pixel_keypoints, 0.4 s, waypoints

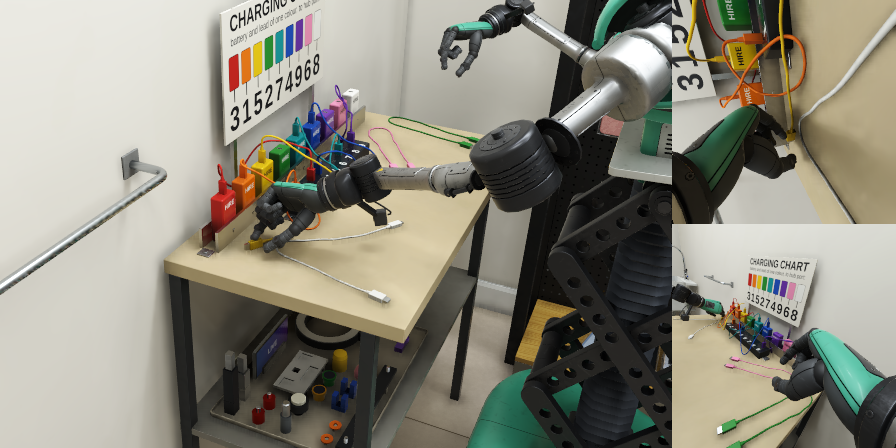R 263 -354 1804, -34 94 -8, -89 -35 -31, 12, tips 15 28 124, 15 66 126, 7 43 74, -10 40 66, -21 39 60. L -125 28 1389, -69 72 -7, 54 44 -72, 16, tips 15 -26 124, 14 -69 126, 6 -43 74, -10 -40 66, -21 -39 59. Base. Camera 744, 4 -87 -50

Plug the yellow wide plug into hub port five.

R632193500621271501608260499t500500500i500500500m500500499r500500500l500500500 L477456499433537500425525498t500500500i501505499m500500499r500500500l500499498 B500500500
